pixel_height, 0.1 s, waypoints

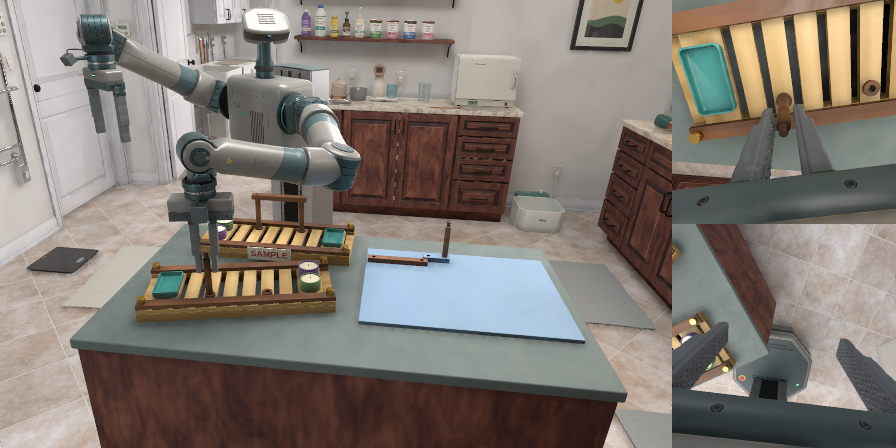R -596 318 1299, 0 100 0, -75 0 66, 128. L -273 526 947, 0 100 0, 99 0 12, 23. Base. Camera 636, 1 40 91, 100 -2 0

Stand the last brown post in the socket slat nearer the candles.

R112132318500500500500 L206264113500499500500 B500500500
